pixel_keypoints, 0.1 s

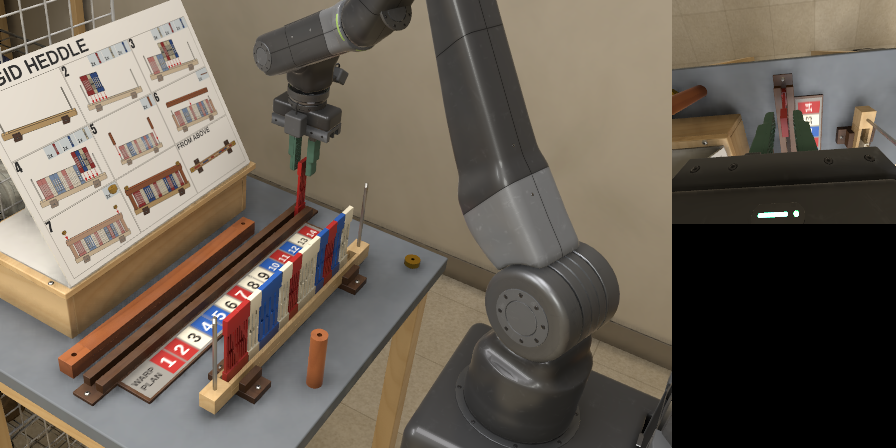R -58 -104 1323, -9 81 58, 86 36 -37, 22. Base. Camera 801, 9 -81 -58

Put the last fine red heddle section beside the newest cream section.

R470318500462407497471413503 B500500500
